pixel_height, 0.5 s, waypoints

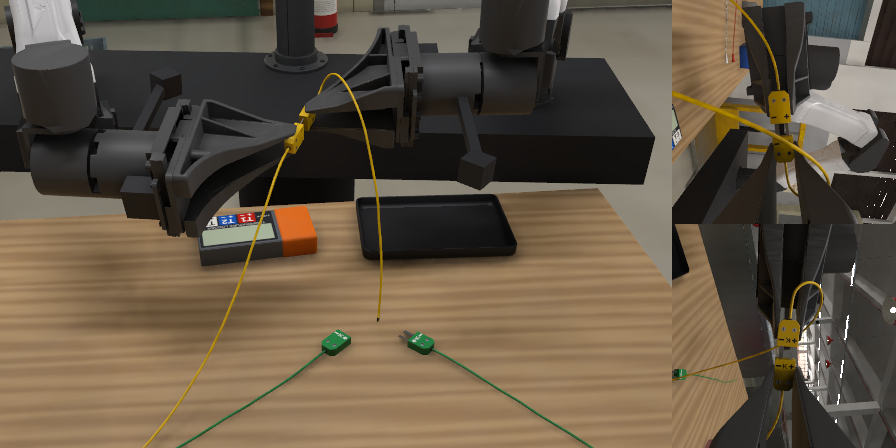R -44 314 605, 99 -1 -10, -3 -98 -18, 15. L -14 307 635, -100 2 -1, -2 -98 -19, 15. Camera 483, 0 55 83, 100 0 0

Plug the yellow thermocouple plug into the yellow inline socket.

R282134172495500499490 L317114177495500500490
